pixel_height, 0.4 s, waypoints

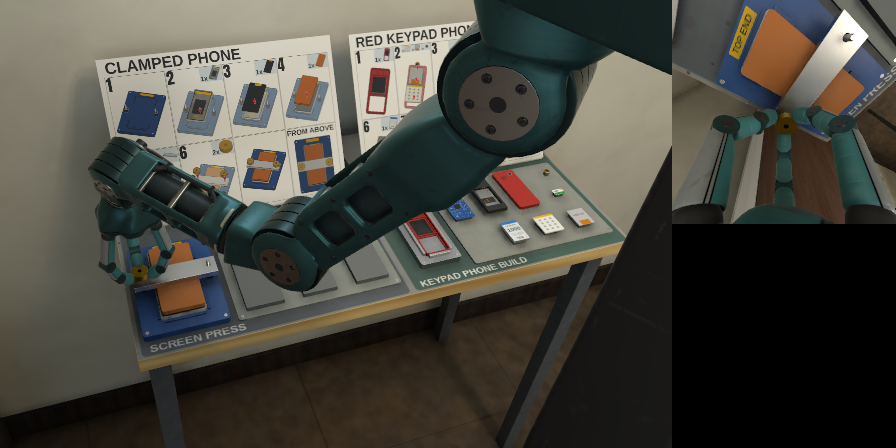R -262 772 727, 4 100 -8, 39 -8 -92, 25, tips 0 -18 152, 18 11 153, -19 11 153. Base. Camera 818, 4 67 74, 100 -7 0

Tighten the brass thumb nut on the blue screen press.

R140266047500612500483t500508496i485491493m517491493 B500500500
